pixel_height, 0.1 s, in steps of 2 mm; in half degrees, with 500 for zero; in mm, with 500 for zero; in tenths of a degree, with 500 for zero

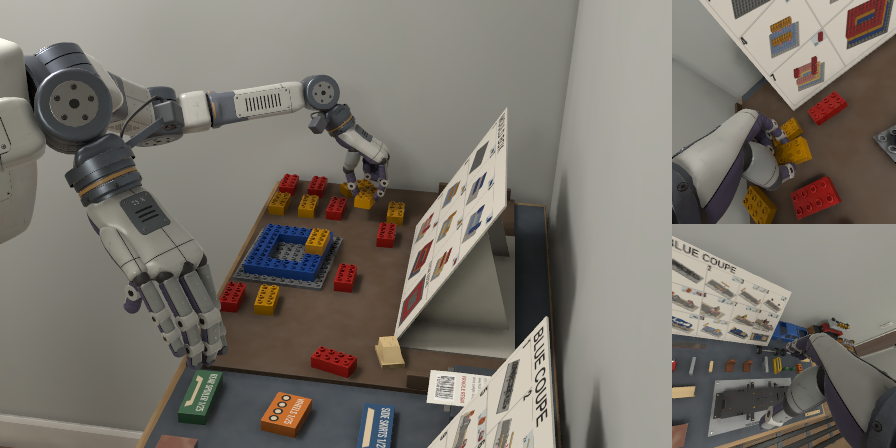R -146 518 796, 0 100 0, 77 0 -63, 96, tips 15 -12 123, 21 106 124, 4 106 125, -13 107 122, -28 104 102. L 81 821 1749, 0 100 0, -98 0 18, 13, tips 14 -27 123, 19 -67 125, 6 -43 67, -10 -40 60, -21 -40 54. Base. Camera 1742, 1 45 89, 100 -2 0

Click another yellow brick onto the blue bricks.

R171323612 L354187471500500500487t505478494i500522492m500500497r500499498l500499498
